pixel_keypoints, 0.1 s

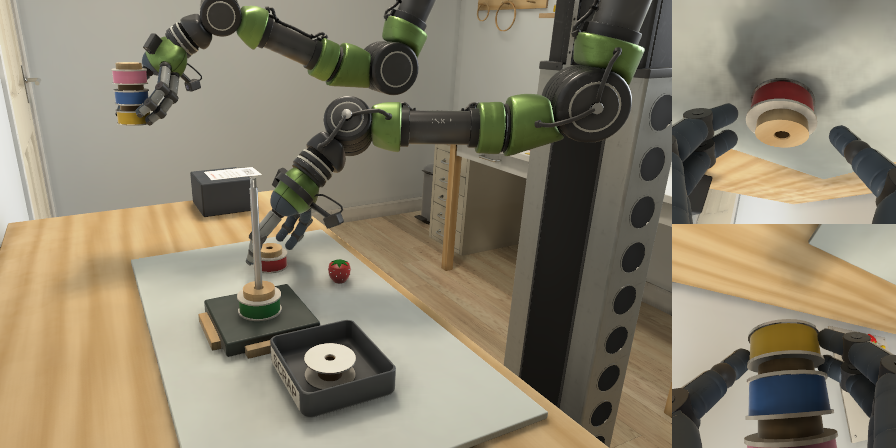R -352 -198 950, -38 88 -28, 83 19 -53, 50, tips 0 -34 145, 12 34 147, -12 34 147. L -108 37 895, -41 74 53, -51 29 -81, 72, tips 0 45 146, 12 -44 146, -12 -45 147. Base. Camera 388, 0 -94 -34

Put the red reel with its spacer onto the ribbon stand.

R332249500289328496309332504t500512498i500488498m500488498 L462461506417559503452529507t500502500i500497500m500499500 B500500500
